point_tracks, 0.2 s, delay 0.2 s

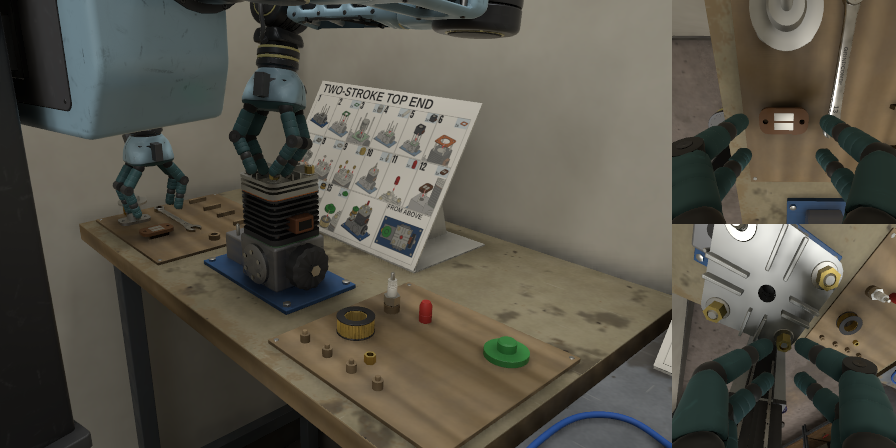R -94 -81 847, -9 99 10, 94 12 -33, 19, tips 18 -17 131, 19 17 131, -19 18 131, -19 -18 131. L -340 -36 1122, 0 94 34, 76 -22 61, 64, tips 18 40 131, 19 -40 131, -19 -40 131, -19 40 131. Base. Camera 412, 0 -94 -34
0: (275.3, 79.0, 0.835)
1: (255.9, 164.1, 0.853)
2: (280.6, 166.6, 0.840)
3: (0.018, -0.017, 0.131)
4: (0.019, 0.017, 0.131)
5: (-0.019, 0.018, 0.131)
6: (-0.019, -0.018, 0.131)
10: (145.6, 140.1, 1.081)
11: (173.5, 199.0, 1.147)
12: (131.0, 208.2, 1.096)
13: (0.018, 0.040, 0.131)
14: (0.019, -0.040, 0.131)
15: (-0.019, -0.040, 0.131)
16: (-0.019, 0.040, 0.131)
base: (0.000, 0.000, 0.000)

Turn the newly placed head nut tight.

0: (262.8, 79.1, 0.835)
1: (268.0, 166.5, 0.837)
2: (290.9, 162.2, 0.860)
10: (145.6, 140.1, 1.081)
11: (173.5, 199.0, 1.147)
12: (130.9, 208.2, 1.096)
